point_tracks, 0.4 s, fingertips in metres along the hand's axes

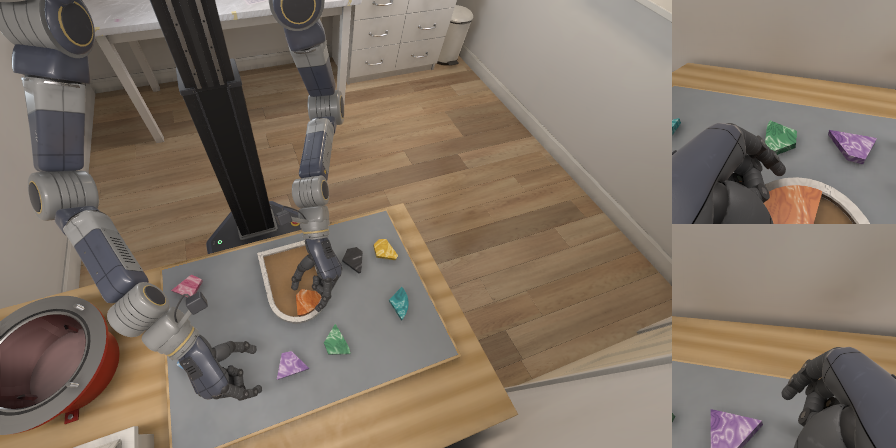R -162 283 626, 59 27 76, 27 82 -50, 38, tips 15 10 125, 15 84 125, 6 43 74, -10 40 66, -22 39 60. L -65 164 733, -41 83 37, -74 -55 38, 40, tips 15 -8 124, 15 -84 125, 6 -44 74, -10 -41 65, -22 -40 59. Base. Camera 763, 4 -53 -85
0: (195.3, 373.3, 0.535)
1: (249.9, 353.0, 0.641)
2: (254.0, 384.2, 0.611)
3 thumb: (0.015, 0.010, 0.125)
4 index: (0.015, 0.084, 0.125)
5 middle: (0.006, 0.043, 0.074)
6 ring: (-0.010, 0.040, 0.066)
7 little: (-0.022, 0.039, 0.060)
10: (328.0, 253.0, 0.688)
11: (297.5, 286.6, 0.745)
12: (316.2, 303.2, 0.721)
13 thumb: (0.015, -0.008, 0.124)
14 index: (0.015, -0.084, 0.125)
15 middle: (0.006, -0.044, 0.074)
16 ring: (-0.010, -0.041, 0.065)
17 little: (-0.022, -0.040, 0.059)
base: (0.000, 0.000, 0.000)

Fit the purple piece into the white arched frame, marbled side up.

0: (220.2, 365.3, 0.549)
1: (269.8, 346.9, 0.654)
2: (274.5, 377.3, 0.625)
5 middle: (0.006, 0.044, 0.074)
6 ring: (-0.010, 0.040, 0.065)
7 little: (-0.021, 0.039, 0.060)
10: (349.9, 241.9, 0.671)
11: (321.0, 280.5, 0.728)
12: (343.8, 294.1, 0.709)
13 thumb: (0.015, -0.009, 0.124)
15 middle: (0.006, -0.043, 0.074)
16 ring: (-0.010, -0.040, 0.066)
17 little: (-0.021, -0.039, 0.060)
